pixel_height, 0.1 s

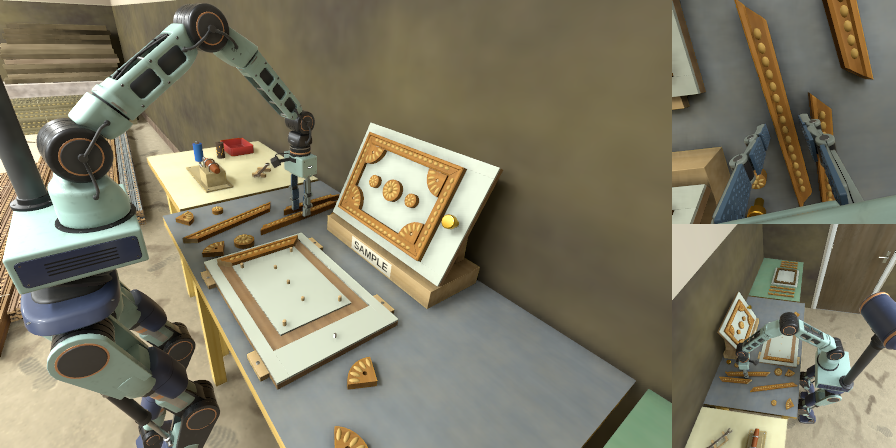R -96 534 1052, 0 100 0, -68 0 74, 47. Base. Camera 558, 2 49 87, 100 -4 0

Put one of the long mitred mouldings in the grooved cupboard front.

R300208013500500500500 B500500500
